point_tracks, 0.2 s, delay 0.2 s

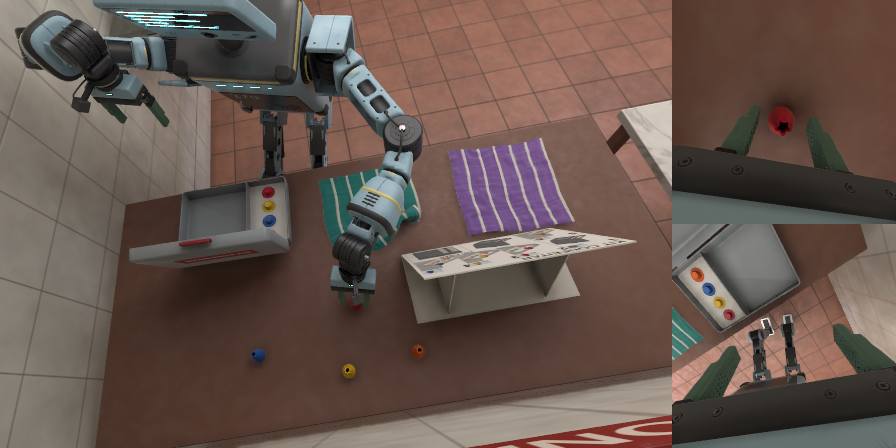R -478 -259 895, 11 43 90, -98 -12 18, 110. L 51 210 985, 6 71 70, -99 -7 16, 55. Base. Camera 1816, -11 -43 -90
0: (108.8, 80.2, 0.787)
1: (164.9, 119.9, 0.883)
2: (118.7, 116.3, 0.907)
10: (352.2, 273.2, 0.901)
11: (340.0, 298.9, 0.991)
12: (367.3, 301.6, 0.979)
base: (0.000, 0.000, 0.000)

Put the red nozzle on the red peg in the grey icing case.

0: (108.8, 80.2, 0.787)
1: (165.0, 119.9, 0.883)
2: (118.7, 116.3, 0.907)
10: (352.7, 274.0, 0.905)
11: (340.6, 299.5, 0.995)
12: (367.7, 302.2, 0.983)
